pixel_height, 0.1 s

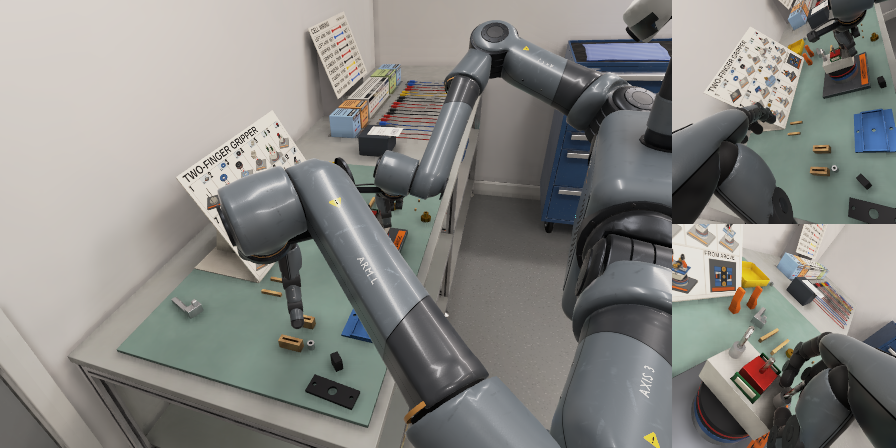R 68 555 841, -2 100 9, 9 -9 99, 10, tips 17 27 108, 26 65 109, 6 43 70, -13 41 61. L -108 408 458, 0 100 0, 27 0 -96, 96, tips 17 37 106, 32 -130 106, 6 -131 107, -21 -131 104. Base. Camera 660, -5 55 83, 100 9 0

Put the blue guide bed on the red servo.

R385217106t500500500i500500500m500501503r500499505 L286286252t500500500i500500500m500500500r500500500 B500500500
